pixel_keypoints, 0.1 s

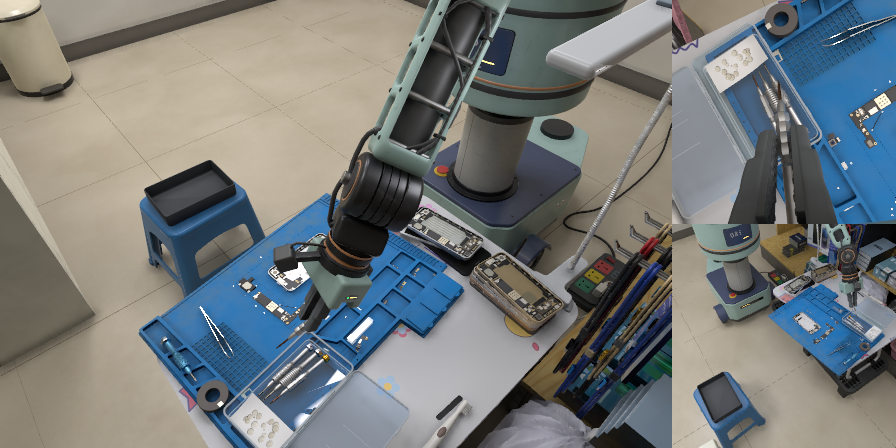R -44 144 636, -41 78 47, -45 -62 64, 10. Camera 1083, -1 -70 -71

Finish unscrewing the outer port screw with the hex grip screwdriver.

R493535502472635529468618520
